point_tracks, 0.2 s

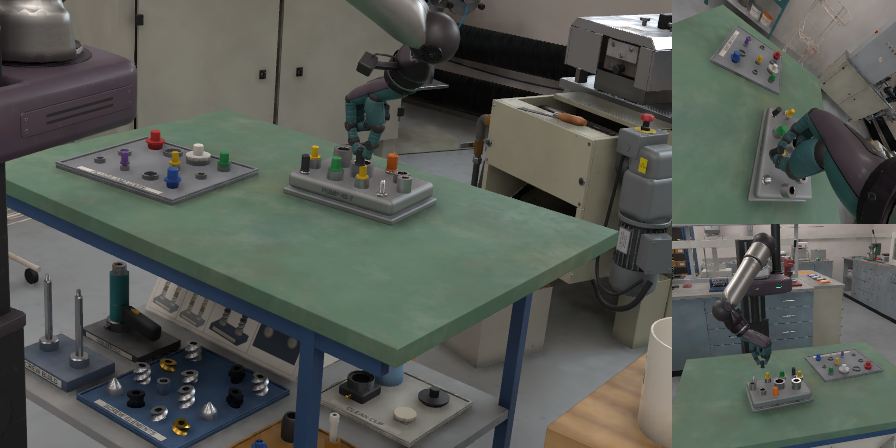R 41 -121 1744, -10 92 38, -62 -36 70, 3, tips 15 33 124, 16 58 125, 7 45 63, -10 43 56, -22 41 51. Base. Camera 621, 7 -93 -36
0: (369.0, 75.2, 1.698)
1: (365.4, 150.0, 1.736)
2: (356.2, 145.5, 1.752)
3: (0.015, 0.033, 0.124)
4: (0.016, 0.058, 0.125)
5: (0.007, 0.045, 0.063)
6: (-0.010, 0.043, 0.056)
7: (-0.022, 0.041, 0.051)
base: (0.000, 0.000, 0.000)

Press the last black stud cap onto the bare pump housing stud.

0: (393.0, 80.6, 1.692)
1: (388.2, 155.2, 1.731)
2: (380.2, 151.3, 1.745)
3: (0.016, 0.040, 0.123)
4: (0.017, 0.051, 0.123)
5: (0.007, 0.045, 0.064)
6: (-0.011, 0.043, 0.056)
7: (-0.021, 0.041, 0.051)
